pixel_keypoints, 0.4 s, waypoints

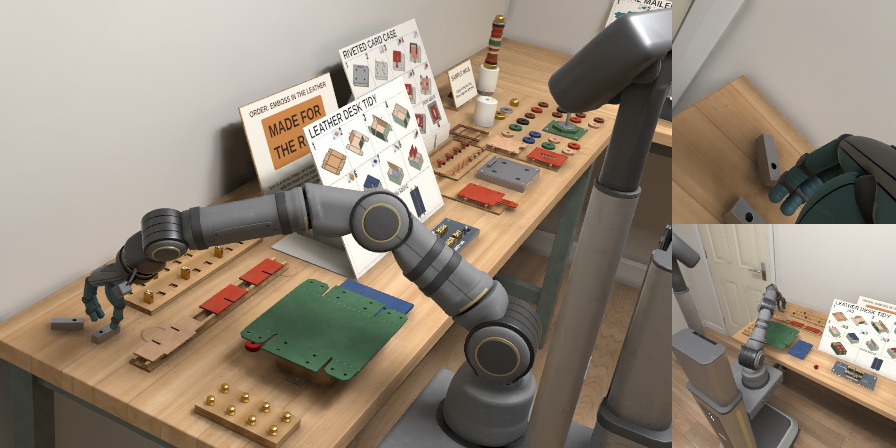R -366 150 1474, -12 88 46, -84 -34 44, 25, tips 13 21 104, 18 58 105, 4 58 105. Base. Camera 887, 12 -88 -46

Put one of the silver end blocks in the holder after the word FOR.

R271541501282648501260630502t500500500i500500500m500500500 B500500500
